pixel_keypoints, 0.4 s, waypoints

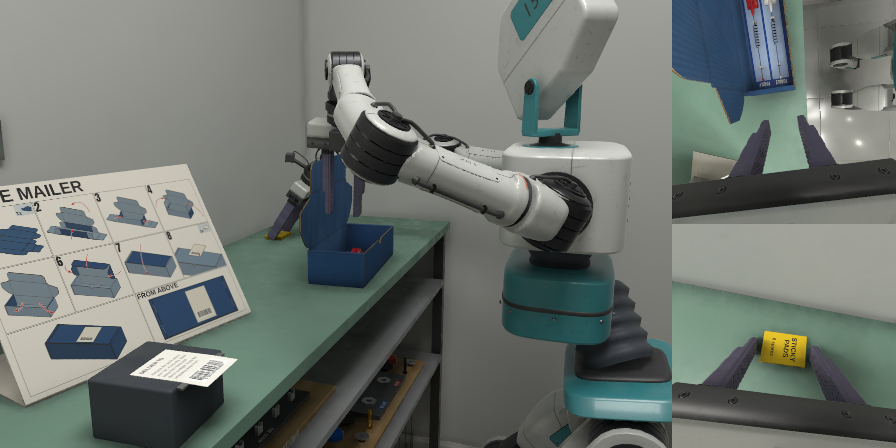R -156 19 1738, -52 78 35, 33 -19 93, 84. L 14 -31 1189, -1 92 38, 96 12 -27, 44. Base. Camera 1249, -1 -98 -20

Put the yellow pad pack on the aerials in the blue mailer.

R465456499439511509449503491 L507383500522477500491472500 B500500500
